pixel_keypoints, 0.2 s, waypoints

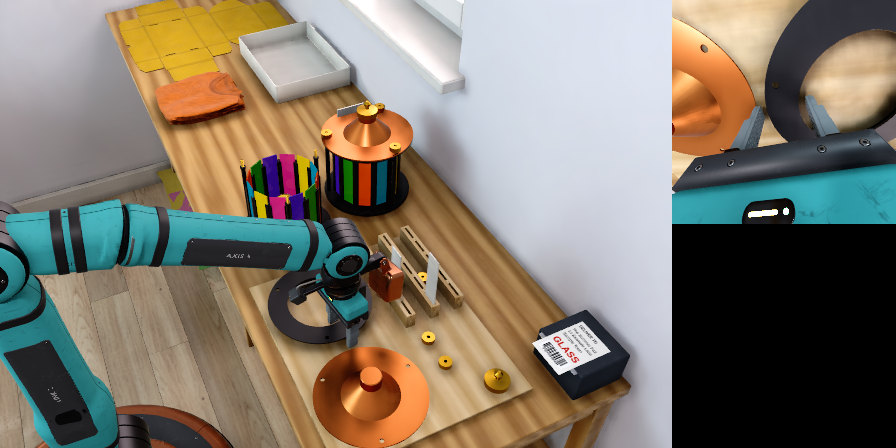R 12 205 1312, 2 73 68, -53 -57 62, 58. Camera 1072, -3 -73 -68

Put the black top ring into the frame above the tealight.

R504594500510664510500645490
